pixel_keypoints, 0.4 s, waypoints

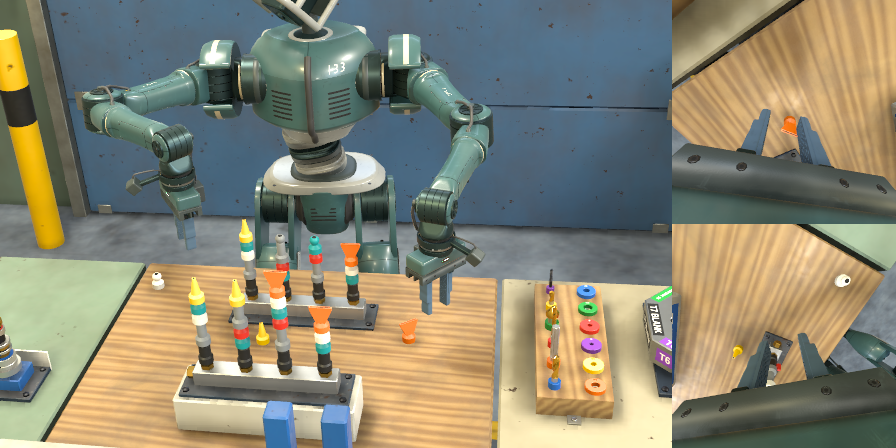R -296 28 1930, 5 86 52, -46 -44 77, 36. L 189 148 1839, 5 86 51, -78 35 -52, 36. Base. Camera 1179, -6 -86 -51

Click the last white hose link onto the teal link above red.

R310465559323549558314530556 L598535500587624500609607500 B500500500
